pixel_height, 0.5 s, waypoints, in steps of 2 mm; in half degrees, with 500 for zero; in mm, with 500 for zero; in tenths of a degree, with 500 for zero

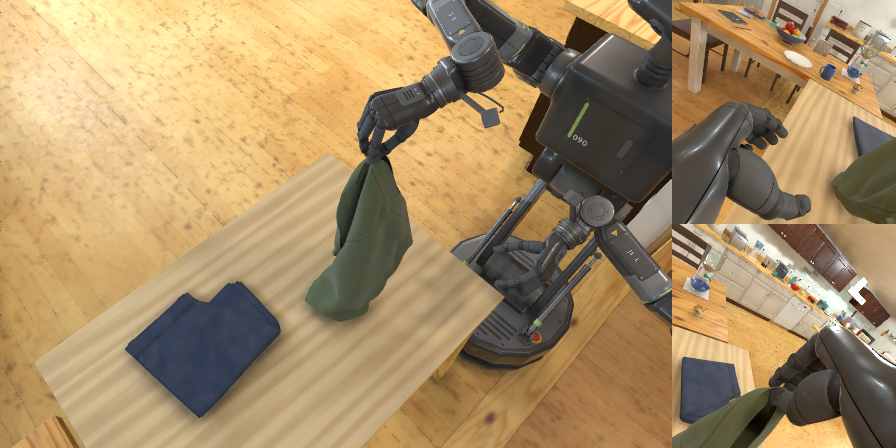R 60 647 550, -40 91 -14, -85 -42 -30, 0, tips 16 37 124, 22 51 126, 4 48 126, -12 47 122, -27 49 110. L 356 950 487, -86 50 11, 12 0 99, 69, tips 15 -5 125, 21 -89 125, 4 -89 125, -12 -90 122, -27 -88 109. Base. Camera 1965, 0 85 53, 100 1 0

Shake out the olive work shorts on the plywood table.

R393168656500490500500t505541476i495473486m501487492r500500500l500500500 L502269502500499500501t500500500i500500500m500499500r500500500l499496498
